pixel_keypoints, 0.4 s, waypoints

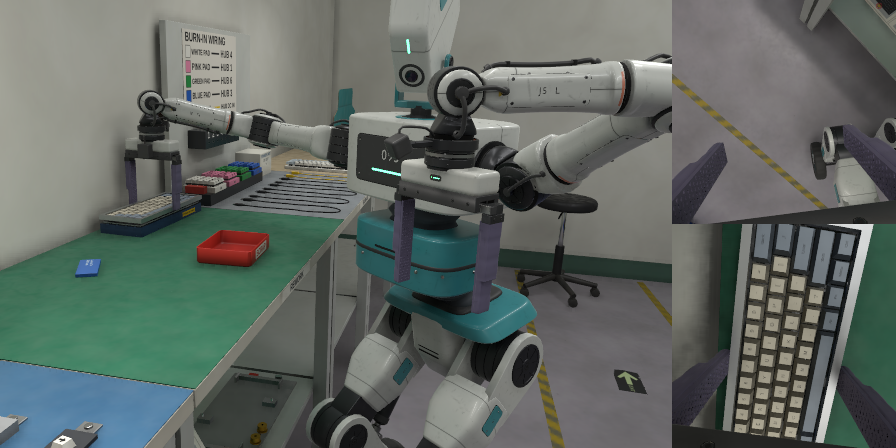R -475 -55 1568, -4 97 24, 97 9 -24, 115. L 140 85 811, -3 97 25, -63 -21 74, 128. Base. Camera 403, 3 -97 -25

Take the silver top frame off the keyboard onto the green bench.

R329377487309443487352450488 L608463500 B500500500
